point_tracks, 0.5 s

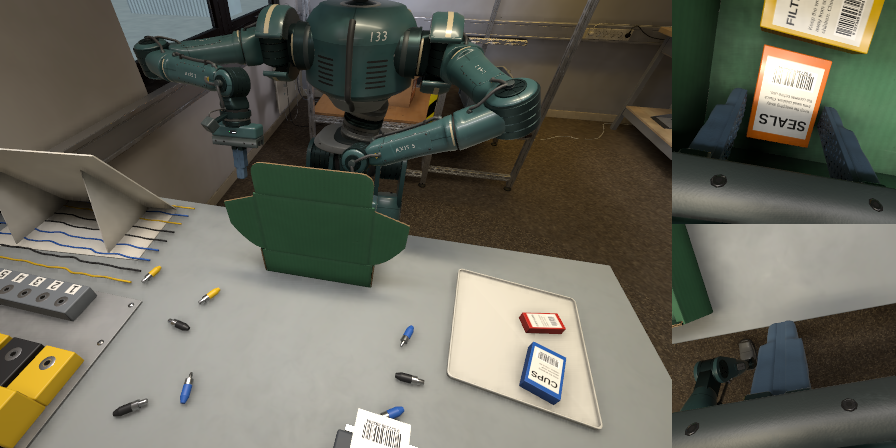R -237 -128 790, -4 88 48, -98 -13 15, 0. L 33 41 780, -7 88 48, -98 -14 13, 59. Base. Camera 581, 0 -74 -68
0: (235.9, 123.1, 0.732)
1: (244.8, 172.5, 0.788)
2: (237.4, 171.7, 0.791)
10: (352.7, 195.2, 0.723)
11: (332.6, 237.1, 0.785)
12: (364.0, 241.9, 0.775)
base: (0.000, 0.000, 0.000)

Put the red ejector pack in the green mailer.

0: (235.9, 123.0, 0.732)
1: (244.8, 172.4, 0.788)
2: (237.4, 171.6, 0.791)
10: (371.1, 158.8, 0.660)
11: (339.7, 206.6, 0.724)
12: (390.2, 213.3, 0.710)
